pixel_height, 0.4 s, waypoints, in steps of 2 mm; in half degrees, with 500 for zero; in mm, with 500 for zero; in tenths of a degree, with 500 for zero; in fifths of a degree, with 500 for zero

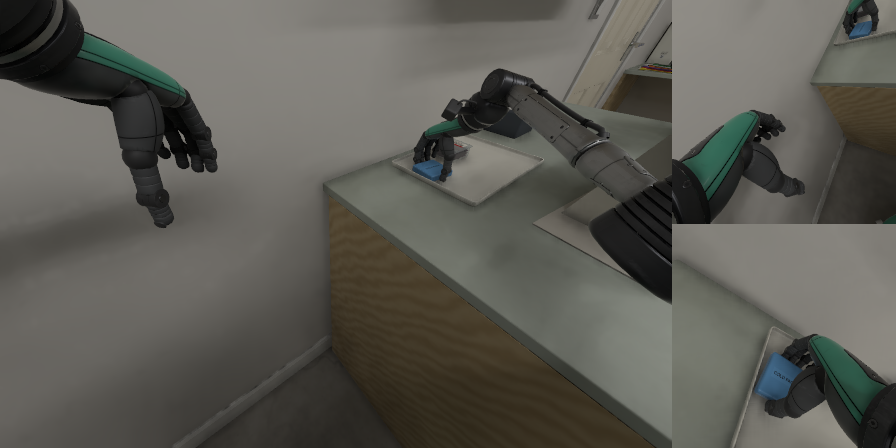R 234 299 569, 0 100 -1, -46 1 89, 67, tips 16 4 124, 21 85 125, 4 87 125, -13 86 122, -28 83 109. L -157 138 230, 0 100 1, 0 1 -100, 83, tips 15 2 125, 21 -96 126, 4 -96 125, -13 -97 121, -27 -93 108. Base. Head 0 24. Camera 1178, 0 64 76, 100 0 0

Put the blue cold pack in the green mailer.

R430166441499501499484t500515500i500493500m500497500r500499500l500499500 L186181520t500500500i500500500m500500500r500500500l499497499 B500500500 E501500
